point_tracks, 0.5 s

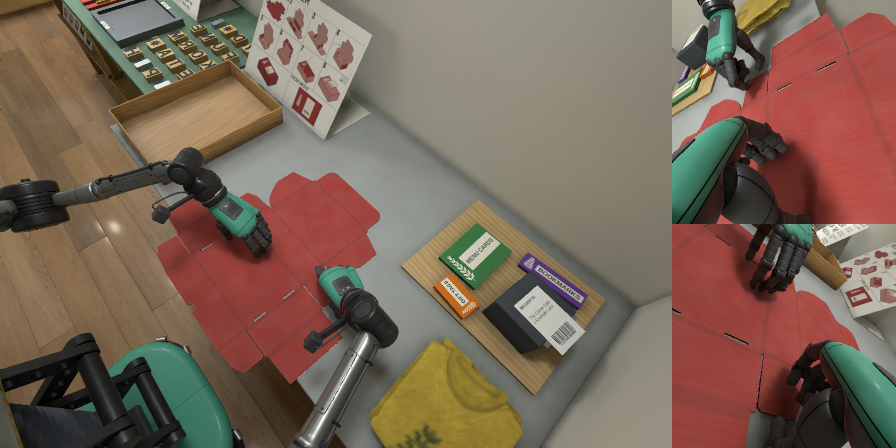R -16 158 759, -10 41 91, -43 -84 33, 22, tips 17 21 106, 17 72 107, 6 44 75, -10 40 66, -22 39 60. L -216 47 798, -5 52 85, -87 -44 22, 69, tips 15 -5 125, 21 -89 126, 4 -89 125, -12 -90 122, -28 -92 108. Base. Camera 734, 4 -52 -85
0: (333.4, 280.4, 0.650)
1: (332.0, 303.1, 0.752)
2: (324.0, 286.0, 0.766)
3: (0.017, 0.021, 0.106)
4: (0.017, 0.072, 0.107)
5: (0.006, 0.044, 0.075)
6: (-0.010, 0.040, 0.066)
7: (-0.022, 0.039, 0.060)
10: (231.7, 215.2, 0.696)
11: (226.9, 234.5, 0.808)
12: (258.0, 252.0, 0.788)
13: (0.015, -0.005, 0.125)
14: (0.021, -0.089, 0.126)
15: (0.004, -0.089, 0.125)
16: (-0.012, -0.090, 0.122)
17: (-0.028, -0.092, 0.108)
base: (0.000, 0.000, 0.000)

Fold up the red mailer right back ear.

0: (333.4, 280.9, 0.653)
1: (332.1, 303.4, 0.755)
2: (324.1, 286.4, 0.769)
10: (231.7, 215.5, 0.697)
11: (227.1, 234.9, 0.809)
12: (258.0, 252.1, 0.790)
15: (0.004, -0.088, 0.125)
17: (-0.027, -0.092, 0.108)
